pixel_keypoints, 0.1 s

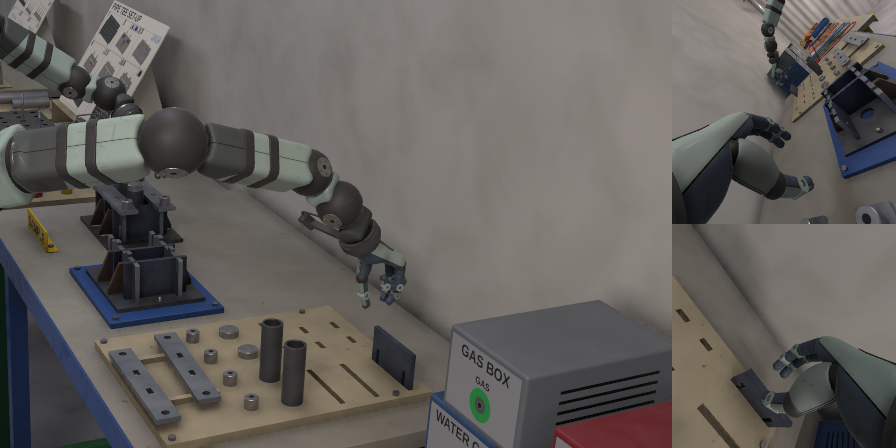R 65 119 1695, -7 94 34, 82 -14 56, 27, tips 12 19 105, 20 59 105, 6 59 105, -8 34 55. L -368 -99 2118, 19 98 9, -72 7 69, 50, tips 13 -8 104, 20 -70 105, 5 -71 106, -8 -34 55. Base. Camera 1645, 7 -94 -33

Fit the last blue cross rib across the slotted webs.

R564533495544643495571636494t500499500i500499500m500499500r500500500 L303336500305427500326422500t500500500i500500500m500500500r500500499 B500500500
